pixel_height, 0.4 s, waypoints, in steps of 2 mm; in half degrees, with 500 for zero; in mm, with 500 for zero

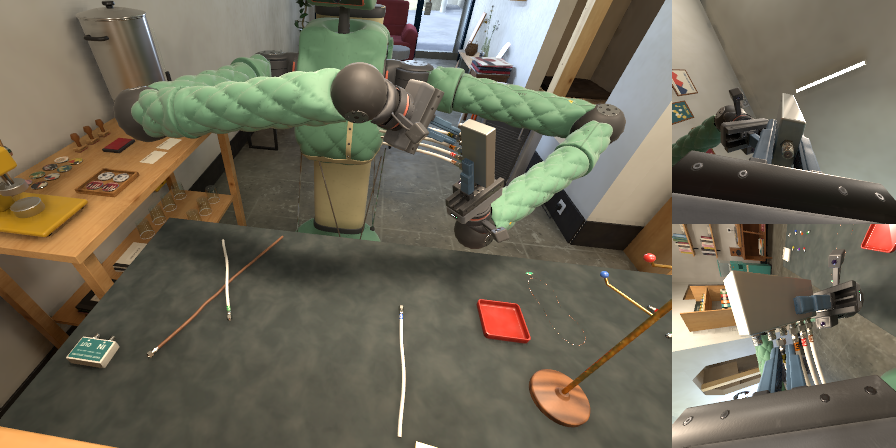R 223 258 563, 87 42 24, -35 89 -29, 7. L 264 287 517, -34 -93 -14, 80 -36 48, 22. Camera 1407, 2 65 76, 100 -3 0

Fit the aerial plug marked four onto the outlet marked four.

R446136574502496502493 L473160560500500500478
